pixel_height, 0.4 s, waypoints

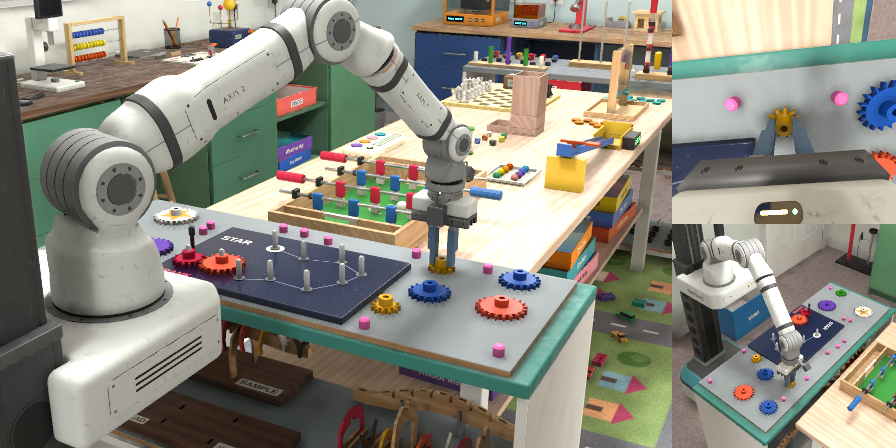R 198 601 1493, 0 100 0, 87 0 -49, 23. Base. Camera 637, 0 34 94, 100 0 0

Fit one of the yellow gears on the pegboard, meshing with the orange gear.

R439247057500500500477 B500500500
